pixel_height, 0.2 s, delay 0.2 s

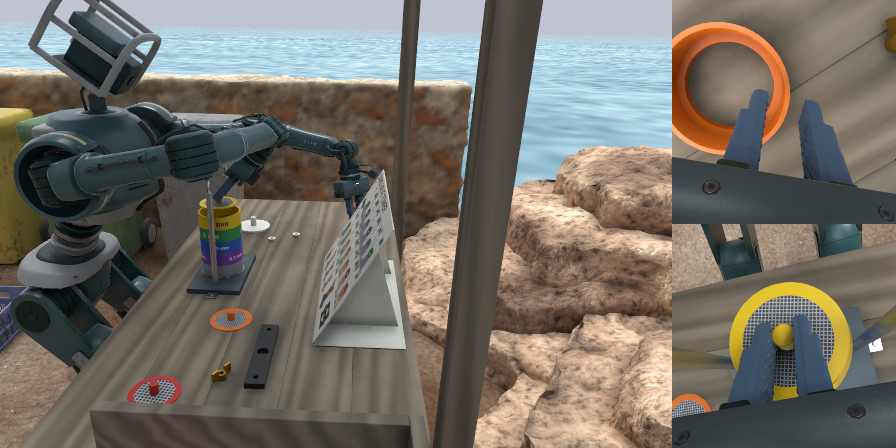R -279 393 1179, -65 76 3, 4 0 100, 15. L 75 545 1440, 17 97 -19, -74 0 -67, 25. Base. Camera 613, 1 37 93, 100 -2 0

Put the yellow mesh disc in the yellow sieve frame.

R220203196500500500485 L355223049499499501500 B500500500
